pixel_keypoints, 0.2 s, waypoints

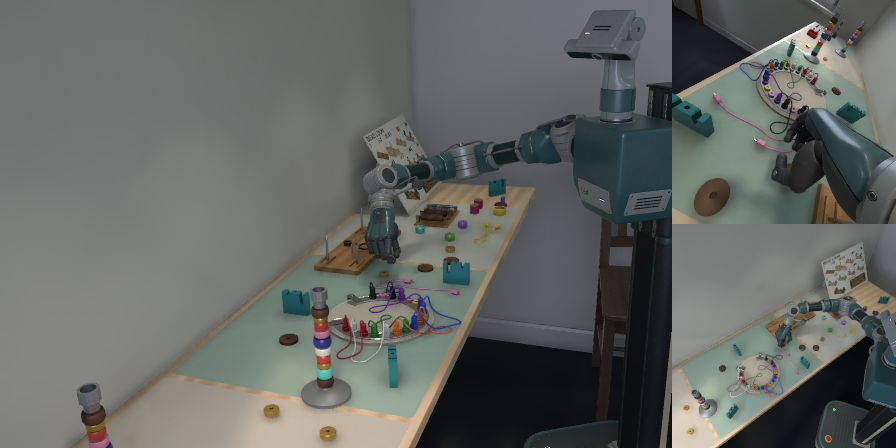R 151 97 1730, 27 93 23, -31 31 -90, 10, tips 18 30 106, 18 65 108, 6 44 74, -10 40 66, -22 39 60. Base. Camera 699, -6 -95 -32

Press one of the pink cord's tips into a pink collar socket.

R545501503560559506559567501i500500500m500500500r500500499l501500500 B501500500
